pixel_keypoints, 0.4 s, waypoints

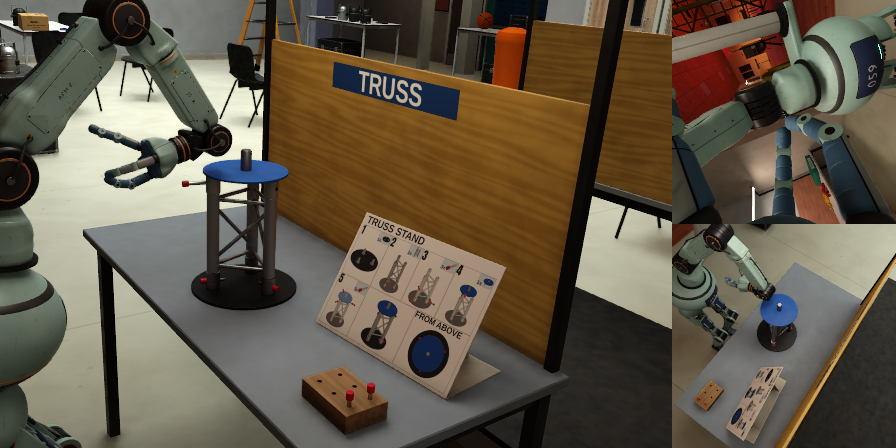R -477 -106 1502, -76 37 -54, 55 81 -22, 74, tips 0 -115 124, 9 5 146, -9 5 147. Base. Camera 1484, 6 -94 -33

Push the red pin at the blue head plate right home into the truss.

R339416470281403510284456484t500500500i500500500m500500500
